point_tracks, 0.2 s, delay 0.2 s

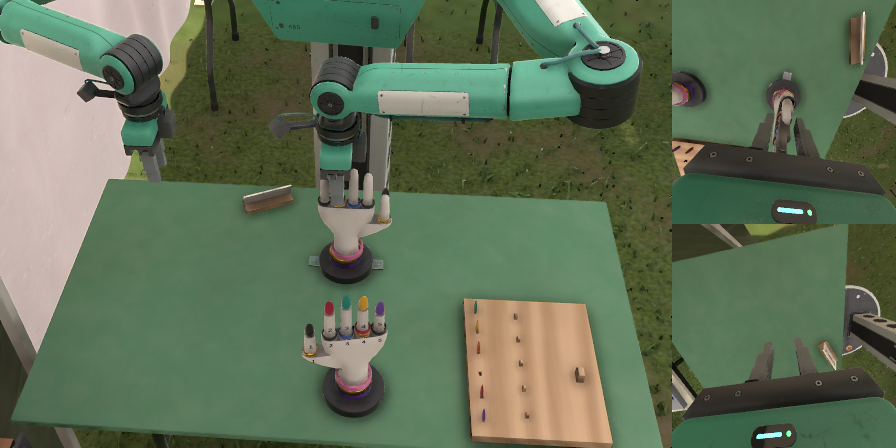R -304 -96 1351, 2 69 72, 7 -72 69, 31. L 4 -56 1330, 1 70 71, 7 -71 70, 31. Base. Camera 1094, -1 -70 -71
0: (142.0, 109.9, 1.265)
1: (152.1, 176.6, 1.334)
2: (159.0, 156.4, 1.369)
10: (336.6, 133.4, 1.244)
11: (338.2, 179.2, 1.348)
12: (336.0, 200.1, 1.312)
base: (0.000, 0.000, 0.000)

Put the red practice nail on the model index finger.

0: (142.3, 109.9, 1.265)
1: (152.2, 176.6, 1.334)
2: (159.1, 156.4, 1.369)
10: (336.5, 124.8, 1.233)
11: (338.3, 171.8, 1.336)
12: (336.0, 192.6, 1.301)
